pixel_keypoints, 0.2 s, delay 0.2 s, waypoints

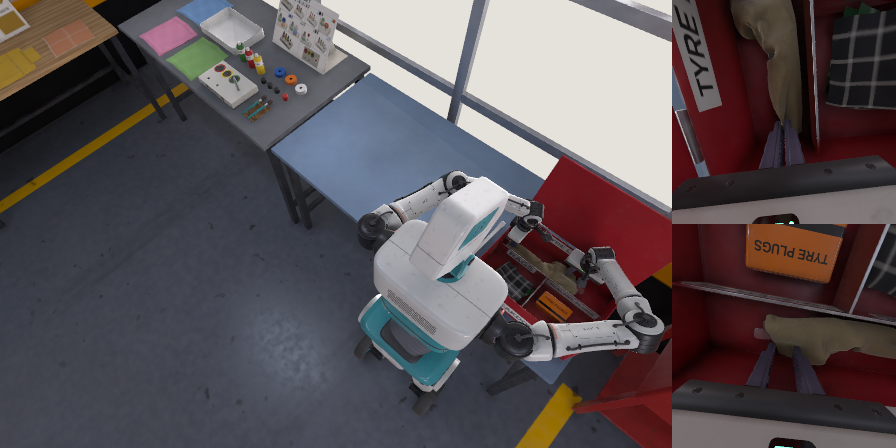R 881 195 1486, 21 36 91, -70 -60 40, 32. L 696 73 1571, 14 43 89, -70 68 -22, 5. Base. Camera 1489, -8 -48 -87

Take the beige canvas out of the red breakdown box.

R745566506739584507729573504 L684507501674529502676525500 B500500500
